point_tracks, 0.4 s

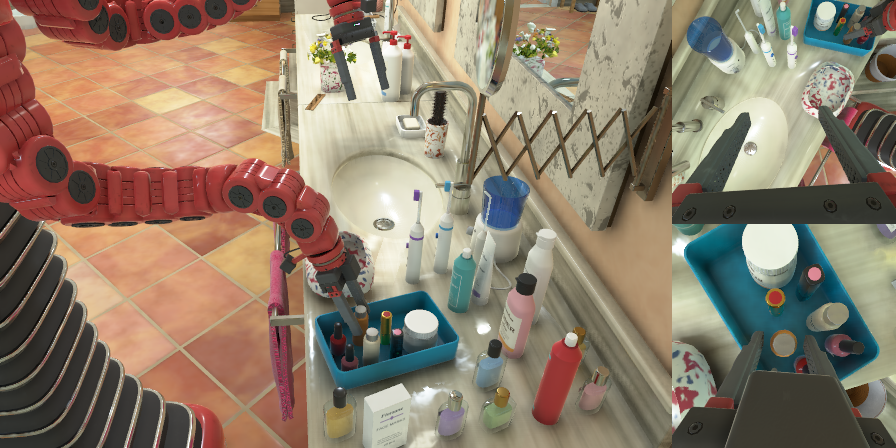R 45 177 1010, 40 82 42, -29 55 -78, 47. L 67 -283 1125, 28 93 24, -79 37 -50, 80. Camera 787, 0 -82 -57
0: (333.6, 267.4, 0.960)
1: (363.5, 305.4, 1.036)
2: (354.3, 329.8, 0.984)
10: (351.2, 29.9, 1.096)
11: (348.5, 94.0, 1.100)
12: (384.7, 82.4, 1.149)

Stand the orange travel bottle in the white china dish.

0: (333.6, 266.3, 0.958)
1: (362.2, 308.0, 1.026)
2: (355.8, 324.8, 0.990)
10: (351.1, 29.8, 1.096)
11: (348.4, 94.0, 1.100)
12: (384.6, 82.3, 1.149)
